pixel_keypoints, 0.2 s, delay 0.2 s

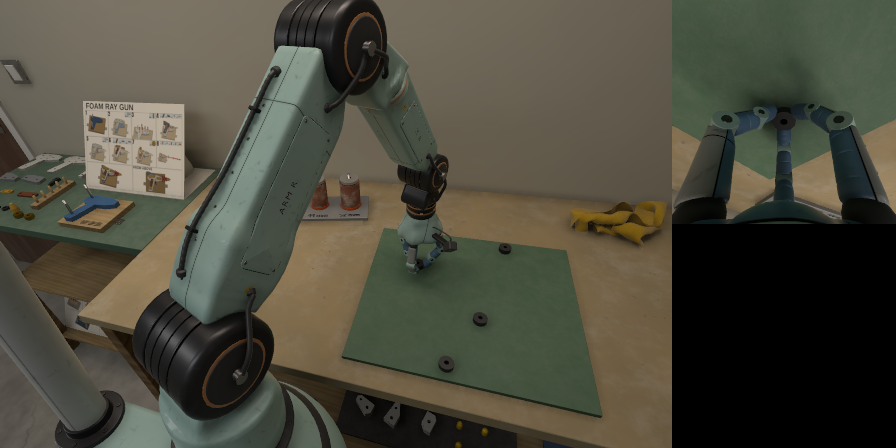R 191 91 880, 10 78 62, -99 9 5, 21, tips 0 -18 146, 16 9 146, -16 9 146. Base. Camera 664, -9 -78 -62

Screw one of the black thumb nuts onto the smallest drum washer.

R570471493574532495564535493t500515493i481490489m520488488 B500500500
